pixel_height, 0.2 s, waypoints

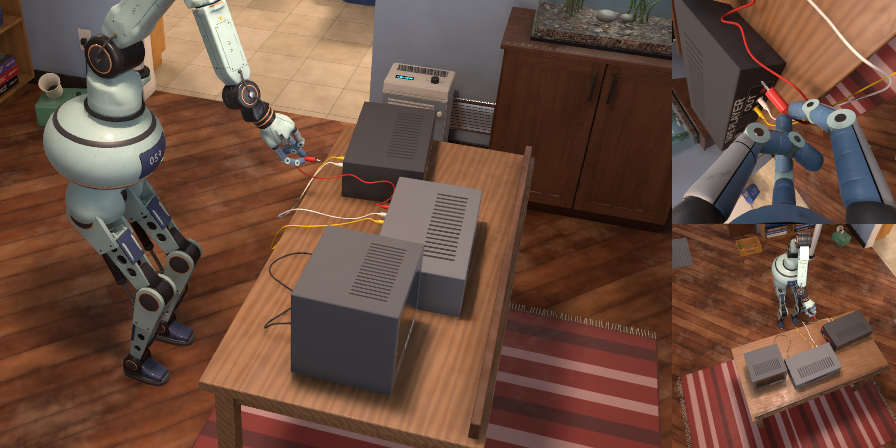R -48 1170 1934, 62 77 15, -78 59 21, 15, tips 0 28 101, 12 7 145, -4 2 142. Base. Camera 1307, 2 58 81, 100 -3 0

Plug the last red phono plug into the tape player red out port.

R306157109498496504485t500500500i494499498m507499496 B500500500
